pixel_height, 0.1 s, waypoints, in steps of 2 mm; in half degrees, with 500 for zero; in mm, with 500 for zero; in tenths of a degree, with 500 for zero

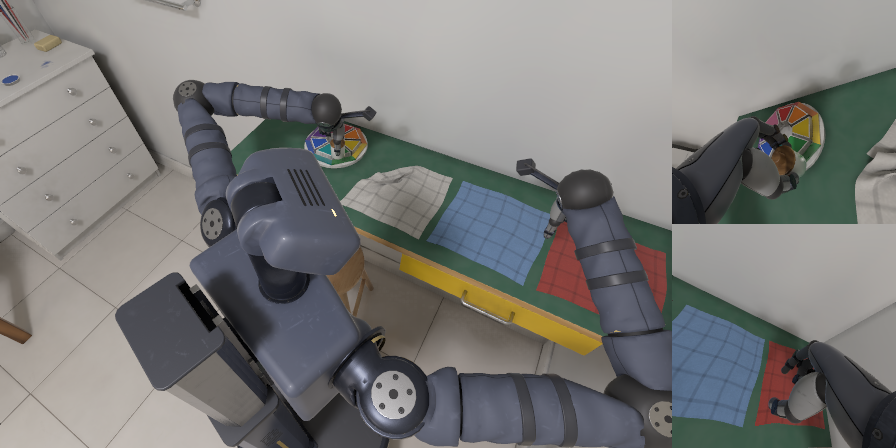R 434 646 466, 0 100 -1, 74 0 67, 25, tips 15 19 125, 15 75 126, 7 44 74, -10 40 66, -21 39 60. L -27 719 825, 1 100 -1, -3 -1 -100, 34, tips 15 -21 124, 24 -69 125, 6 -70 125, -10 -43 56, -22 -41 51. Base. Camera 1643, -4 80 60, 100 5 0

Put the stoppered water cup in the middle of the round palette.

R555224499499501501501t500500500i500500500m500500499r500500500l500500500 L336137462501512501486t501488498i499506498m500507498r500500500l501501501 B500500501
